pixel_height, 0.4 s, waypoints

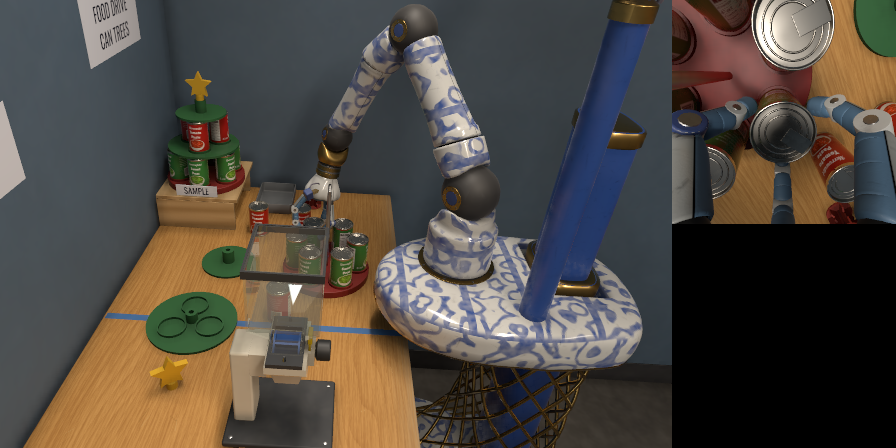R -23 715 1127, -20 96 -18, -57 4 82, 55, tips 0 -37 146, 31 16 146, -31 16 146. Base. Camera 797, 3 53 85, 100 -5 0

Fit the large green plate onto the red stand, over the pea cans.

R307208145500501500495t500504501i497500501m504500501 B500500500
